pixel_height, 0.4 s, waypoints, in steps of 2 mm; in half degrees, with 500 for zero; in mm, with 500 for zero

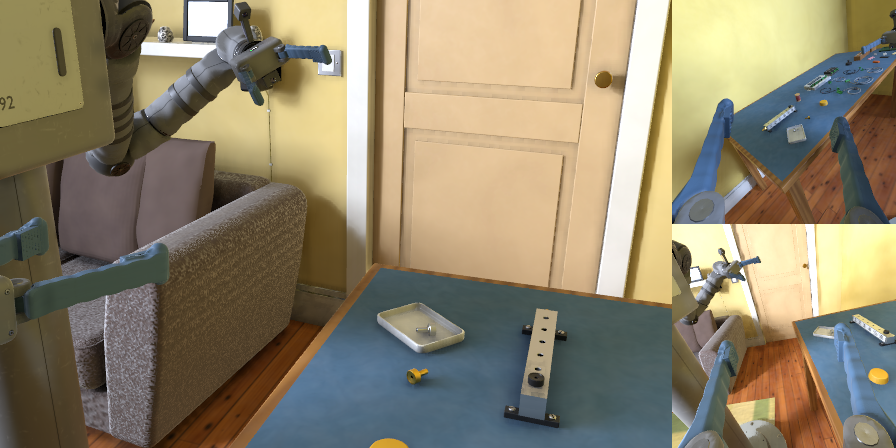R -212 221 545, 43 8 90, 90 1 -44, 124. L -77 150 1156, 47 7 -88, -81 43 -40, 124. Camera 1269, 0 34 94, 100 0 0

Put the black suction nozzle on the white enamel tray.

R226256515483527525500 L290074559
